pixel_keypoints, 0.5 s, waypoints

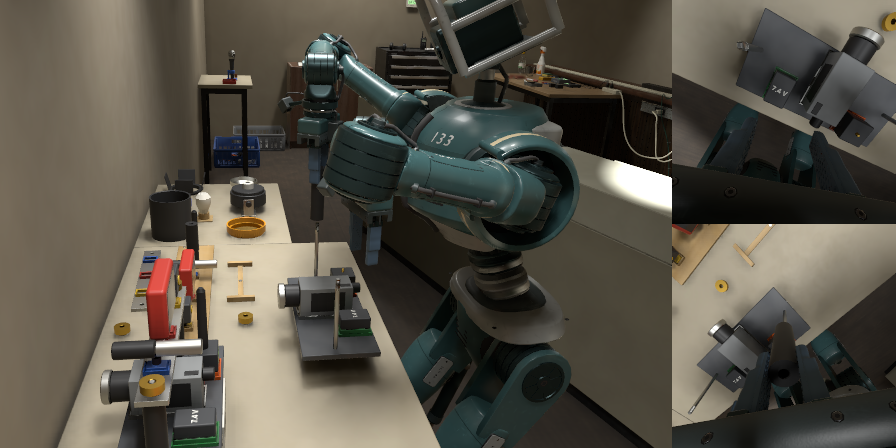R -36 -98 1229, -3 94 35, 36 -31 88, 26. L 49 47 1084, -4 93 36, -39 -34 86, 57. Base. Camera 628, 4 -94 -35

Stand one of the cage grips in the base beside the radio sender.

R482402525477489529484482520 B500500500
